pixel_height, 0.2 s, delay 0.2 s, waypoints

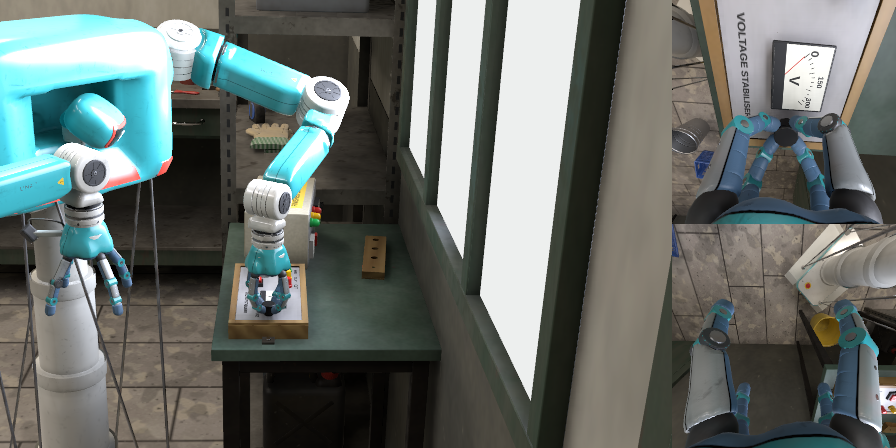R -377 637 1328, 0 100 0, 65 0 76, 126, tips 0 -73 123, 72 0 123, 0 72 123, -72 0 123. L -106 761 1561, 0 100 0, 61 0 80, 18, tips 0 17 121, 15 0 121, 0 -15 121, -18 0 122. Base. Camera 815, 1 35 94, 100 -3 0

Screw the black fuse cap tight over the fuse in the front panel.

R089293178 L266304053500568500485t500484491i480500487m500522486r525500485 B500500500
